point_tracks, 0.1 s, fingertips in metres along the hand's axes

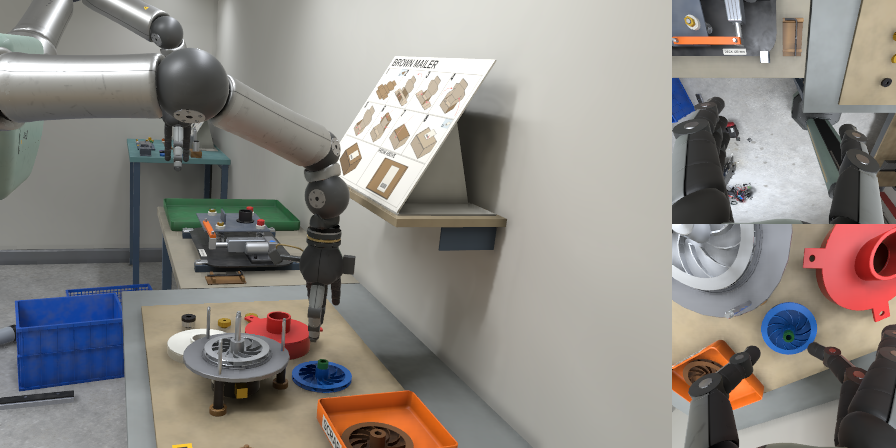R -34 178 1176, -8 97 23, 10 -22 97, 55, tips 0 -37 145, 23 102 129, 0 35 146, -23 102 129. L -394 -160 1638, -8 97 23, 24 24 -94, 126, tips 0 76 145, 23 -74 147, 0 -74 147, -23 -74 147. Base. Camera 572, 8 -97 -23
0: (321.2, 258.6, 1.148)
1: (313.2, 330.9, 1.139)
2: (318.7, 315.5, 1.212)
3 thumb: (0.000, -0.037, 0.145)
4 index: (0.023, 0.102, 0.129)
5 middle: (0.000, 0.035, 0.146)
6 ring: (-0.023, 0.102, 0.129)
10: (177.5, 110.0, 1.610)
11: (176.8, 163.4, 1.569)
12: (176.0, 154.5, 1.706)
13 thumb: (0.000, 0.076, 0.145)
14 index: (0.023, -0.074, 0.147)
15 middle: (0.000, -0.074, 0.147)
16 ring: (-0.023, -0.074, 0.147)
base: (0.000, 0.000, 0.000)

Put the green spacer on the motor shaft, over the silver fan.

0: (327.6, 273.1, 1.162)
1: (319.7, 344.7, 1.153)
2: (325.8, 328.6, 1.226)
3 thumb: (0.000, -0.037, 0.144)
4 index: (0.023, 0.102, 0.130)
5 middle: (0.000, 0.036, 0.146)
10: (177.3, 110.0, 1.610)
11: (176.6, 163.4, 1.569)
12: (175.9, 154.4, 1.706)
